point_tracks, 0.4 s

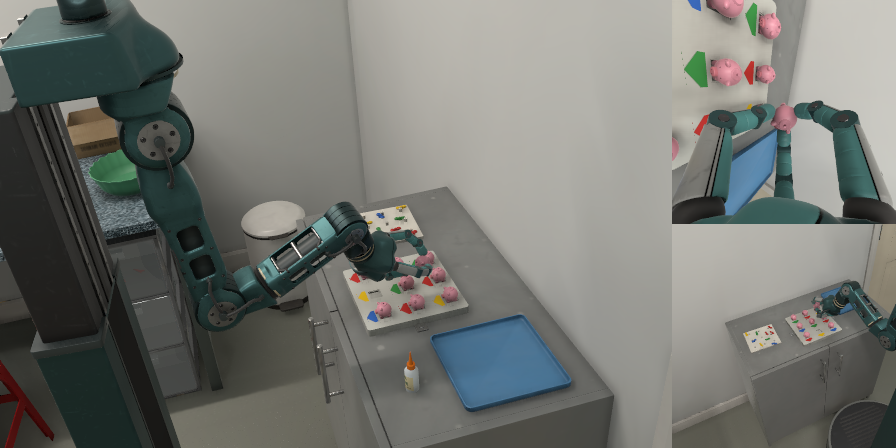R 172 80 1416, 83 16 53, 52 -58 -63, 26, tips 0 -21 152, 20 11 152, -17 10 152. Base. Camera 943, -11 -84 -53
0: (372.0, 253.9, 1.352)
1: (412.4, 268.3, 1.430)
2: (425.7, 256.0, 1.401)
3: (0.000, -0.021, 0.152)
4: (0.020, 0.011, 0.152)
5: (-0.017, 0.010, 0.152)
base: (0.000, 0.000, 0.000)

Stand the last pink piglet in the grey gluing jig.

0: (348.8, 236.4, 1.371)
1: (383.5, 263.3, 1.447)
2: (393.7, 263.9, 1.423)
3: (0.000, -0.013, 0.148)
4: (0.009, 0.006, 0.147)
5: (-0.007, 0.004, 0.147)
